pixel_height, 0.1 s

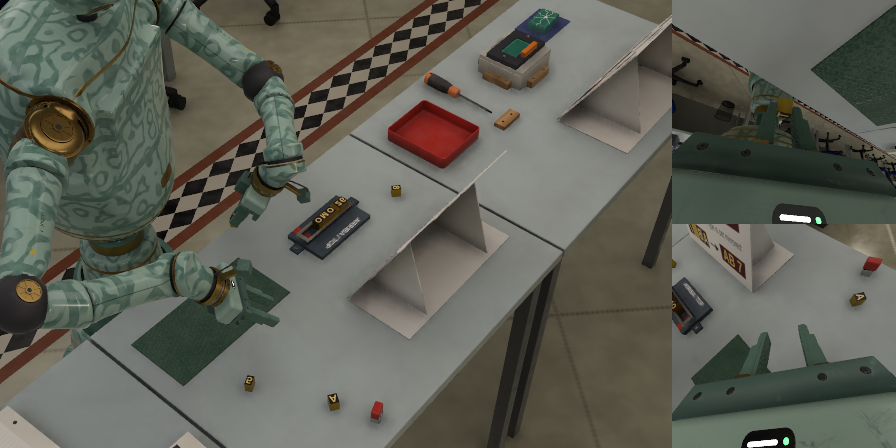R -139 1363 1090, 69 70 17, 25 -1 -97, 40. L -217 1380 1357, -51 85 12, -23 -1 -97, 20. Base. Camera 1474, -1 72 69, 100 1 0

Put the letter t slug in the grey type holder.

R268310111 L244213094500538499480 B500500500
